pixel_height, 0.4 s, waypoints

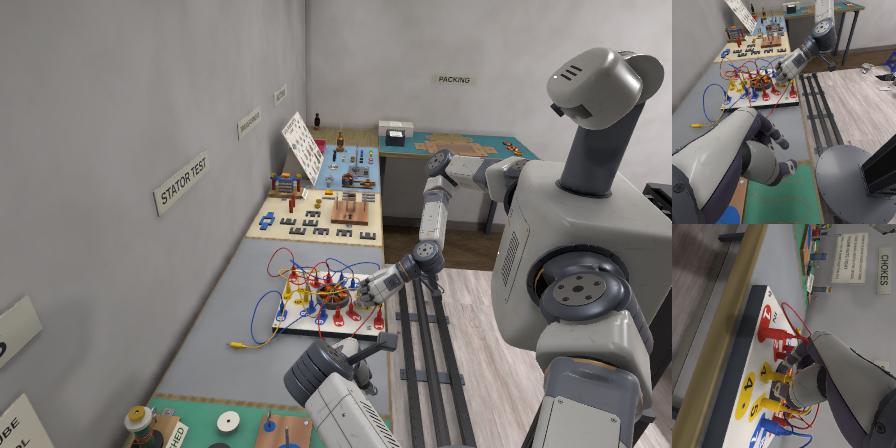R 91 696 834, -62 66 43, -57 0 -82, 3, tips 15 35 124, 16 62 126, 7 44 67, -9 40 59, -22 40 53. L 80 588 475, 49 87 9, 18 0 -98, 8, tips 15 -31 125, 15 -63 125, 6 -43 74, -10 -40 66, -21 -39 59. Base. Camera 744, 2 48 88, 100 -3 0

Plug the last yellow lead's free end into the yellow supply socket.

R361298053500500501504t500496500i500500500m500500502r499500503l500500503 L368380156500500501499t500500500i500500500m500501499r500500500l500500500 B500500500
